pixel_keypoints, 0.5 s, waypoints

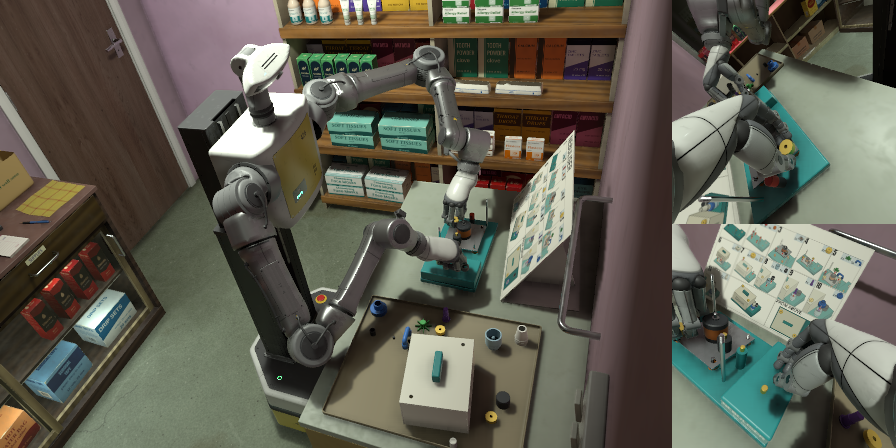R 310 108 1500, 31 52 80, 95 -8 -32, 5, tips 17 40 134, 26 61 136, 7 62 135, -11 44 71. L 358 -19 1649, 17 74 65, 55 -62 55, 24, tips 15 -31 134, 25 -72 136, 7 -71 136, -11 -43 71. Base. Camera 1168, -18 -74 -65

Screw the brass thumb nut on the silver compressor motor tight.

R606531506606563507618562505t500499500i500499499m501519508r500500500 L616444500621488494614493505t500494498i500505499m499505498r500500498 B500500500
